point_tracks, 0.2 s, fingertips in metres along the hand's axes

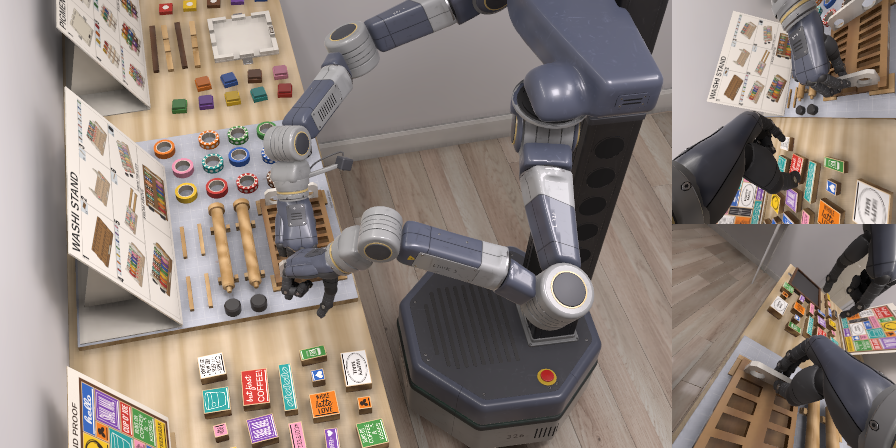R -55 71 1782, 2 65 76, 12 75 -65, 3, tips 15 36 124, 24 53 125, 7 55 125, -10 43 56, -22 42 51. L -53 134 1604, -17 82 54, 83 41 -37, 34, tips 15 -13 124, 15 -80 126, 6 -44 74, -10 -40 66, -21 -39 60. Base. Camera 1476, -2 -64 -77
0: (303.2, 219.0, 1.691)
1: (305.7, 255.4, 1.789)
2: (306.9, 264.6, 1.774)
3 thumb: (0.015, 0.036, 0.124)
4 index: (0.024, 0.053, 0.125)
5 middle: (0.007, 0.055, 0.125)
6 ring: (-0.010, 0.043, 0.056)
7 little: (-0.022, 0.042, 0.051)
10: (315.3, 244.1, 1.539)
11: (317.1, 307.4, 1.594)
12: (291.5, 293.5, 1.614)
13 thumb: (0.015, -0.013, 0.124)
14 index: (0.015, -0.080, 0.126)
15 middle: (0.006, -0.044, 0.074)
16 ring: (-0.010, -0.040, 0.066)
17 little: (-0.021, -0.039, 0.060)
base: (0.000, 0.000, 0.000)

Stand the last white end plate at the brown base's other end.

0: (303.6, 219.1, 1.691)
1: (306.1, 256.1, 1.788)
2: (307.2, 264.1, 1.775)
3 thumb: (0.017, 0.045, 0.121)
4 index: (0.022, 0.048, 0.123)
5 middle: (0.006, 0.049, 0.123)
7 little: (-0.021, 0.041, 0.051)
10: (315.5, 244.1, 1.539)
11: (317.2, 307.4, 1.594)
12: (291.7, 293.5, 1.614)
14 index: (0.015, -0.081, 0.126)
15 middle: (0.006, -0.043, 0.074)
